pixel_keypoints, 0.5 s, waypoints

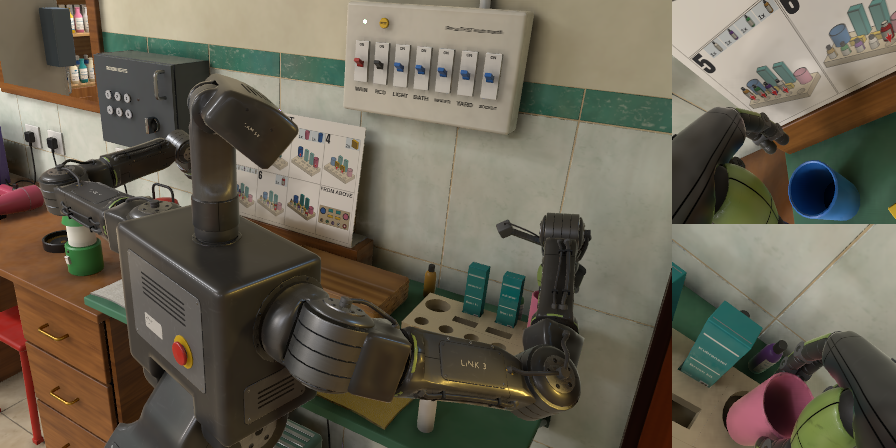R 421 159 1164, -5 92 38, 52 -30 80, 49, tips 15 14 124, 24 77 126, 6 78 125, -10 43 56, -22 42 51. L -329 -40 1553, -4 92 38, -33 35 -88, 83, tips 15 2 125, 24 -96 125, 6 -96 125, -10 -40 66, -21 -39 60. Base. Camera 1559, 4 -92 -39

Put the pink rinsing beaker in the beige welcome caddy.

R719538509704627515710610505t501518497i499491499m501491498r500500500l500500500 L375412500367486500387467500t500500500i500500500m500500500r500500500l500500500 B500500500
